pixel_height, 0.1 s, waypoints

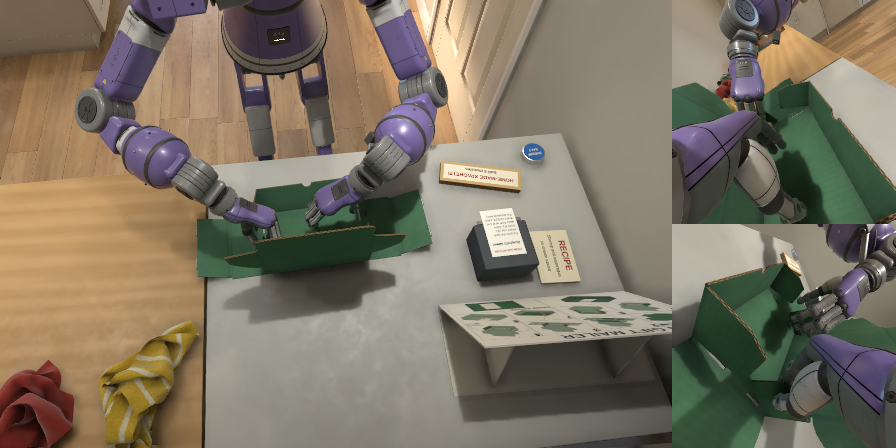R -166 973 440, 8 87 -49, 99 -1 14, 0, tips 16 38 124, 21 52 126, 4 52 125, -13 50 121. L -12 955 514, 0 100 -1, 96 0 27, 75, tips 15 -2 124, 21 -91 125, 4 -92 125, -12 -92 122. Base. Camera 1030, -1 89 46, 100 1 0

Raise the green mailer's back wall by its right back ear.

R264247050502501500501t505514495i499492497m500498499r501496498 L332215067500500500500t500499500i500500500m500500500r500500500 B500500500
